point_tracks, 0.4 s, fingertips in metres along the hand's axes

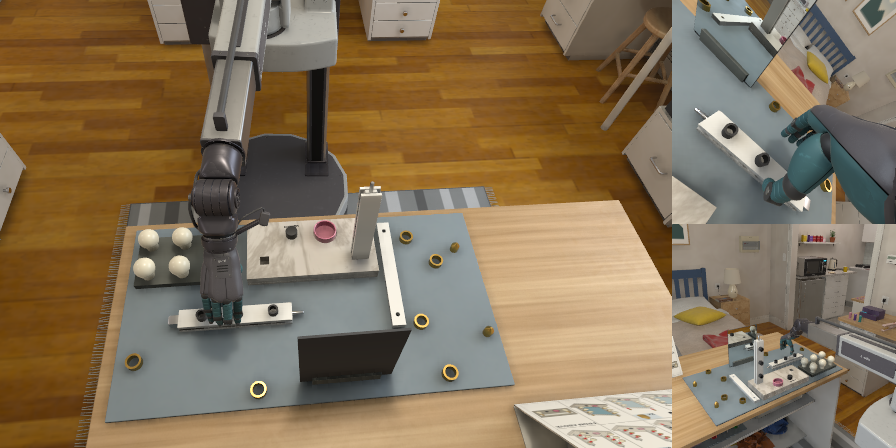R -208 156 939, -13 56 82, 17 82 -54, 66, tips 15 7 122, 21 88 123, 4 88 123, -13 89 120, -28 89 104. Base. Camera 973, 5 -56 -83
0: (229.1, 271.9, 0.842)
1: (231.3, 281.2, 0.963)
2: (233.5, 320.0, 0.916)
3 thumb: (0.015, 0.007, 0.122)
4 index: (0.021, 0.088, 0.123)
5 middle: (0.004, 0.088, 0.123)
6 ring: (-0.013, 0.089, 0.120)
7 little: (-0.028, 0.089, 0.104)
base: (0.000, 0.000, 0.000)

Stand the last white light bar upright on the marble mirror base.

0: (221.9, 282.0, 0.857)
1: (231.4, 289.2, 0.980)
2: (230.4, 328.1, 0.933)
6 ring: (-0.013, 0.088, 0.120)
